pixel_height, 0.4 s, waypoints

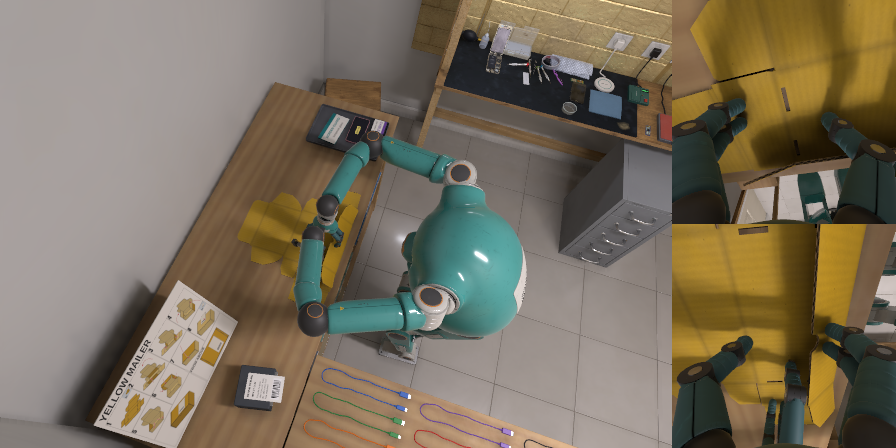R 12 1467 720, -3 100 -1, 95 3 -31, 78, tips 0 -44 146, 12 52 145, -12 51 146. L -29 1491 618, -2 100 0, 55 1 83, 84, tips 0 51 145, 12 -50 147, -12 -50 147. Base. Camera 1510, 3 88 47, 100 -4 0

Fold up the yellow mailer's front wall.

R325238045501501503480t500500500i500479500m500479500 L311266005502500497485t500500500i500502501m500505501 B500500500
